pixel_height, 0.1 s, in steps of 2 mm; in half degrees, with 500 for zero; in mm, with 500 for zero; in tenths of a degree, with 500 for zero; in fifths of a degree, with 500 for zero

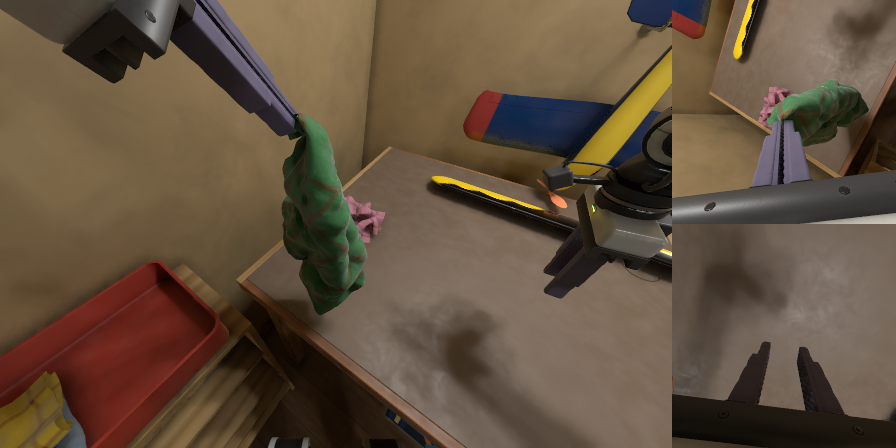R 388 350 210, 10 99 -6, 54 -1 84, 37. L -57 89 248, 38 80 46, -1 50 -87, 3. Base. Head 0 45. Camera 1306, 0 71 71, 100 0 0

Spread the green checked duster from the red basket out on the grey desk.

R567285478498500497500 L324115608502506498502 B500500500 E501500
